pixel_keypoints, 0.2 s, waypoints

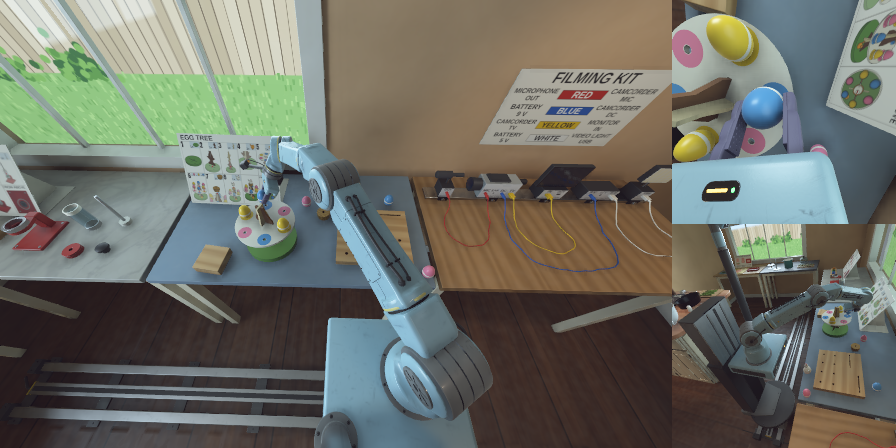R -276 -119 844, -52 65 55, -32 -75 59, 40. Base. Head 2 53. Camera 776, 0 -61 -80

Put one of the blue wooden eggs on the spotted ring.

R437415502426460506425446498 B500500500 E500500
